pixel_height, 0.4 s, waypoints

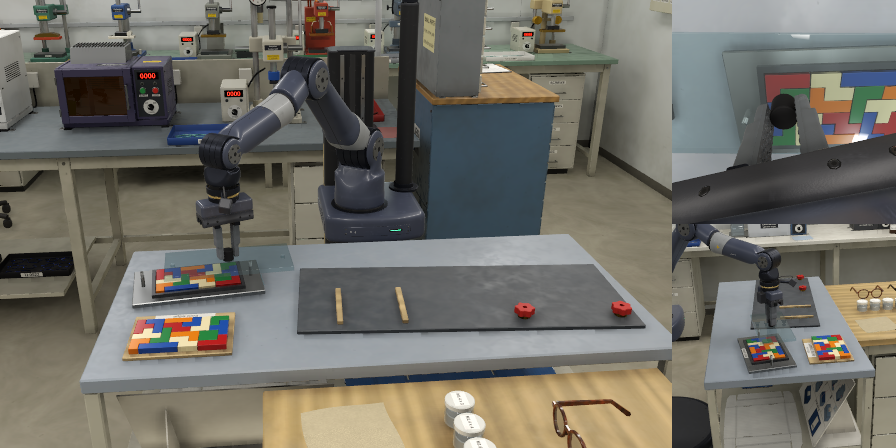R -235 621 1357, 0 100 0, -88 1 -47, 23. Base. Camera 716, 0 38 92, 100 0 0

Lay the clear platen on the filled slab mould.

R196249089500496500492 B500500500
